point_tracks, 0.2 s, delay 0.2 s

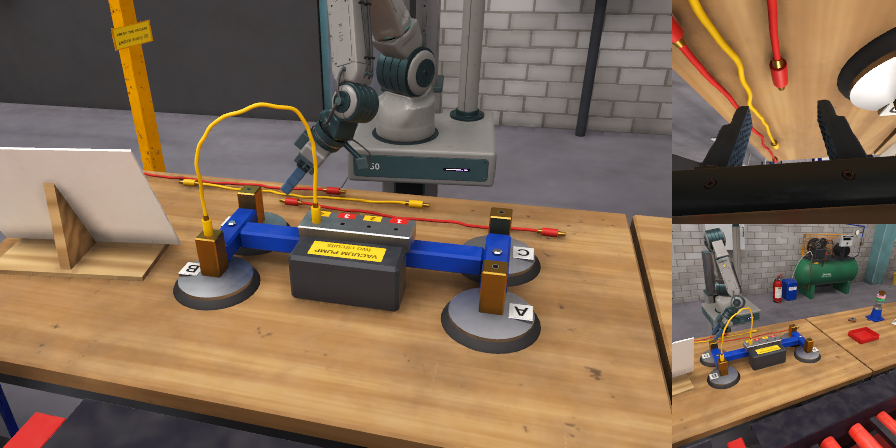R -88 -90 1285, -56 61 57, -31 48 -82, 56. Base. Camera 606, -4 -87 -49
0: (324.1, 140.1, 1.217)
1: (298.9, 172.3, 1.316)
2: (285.6, 187.7, 1.254)
base: (0.000, 0.000, 0.000)

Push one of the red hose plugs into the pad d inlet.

0: (324.1, 144.1, 1.221)
1: (296.7, 178.8, 1.308)
2: (288.8, 188.1, 1.272)
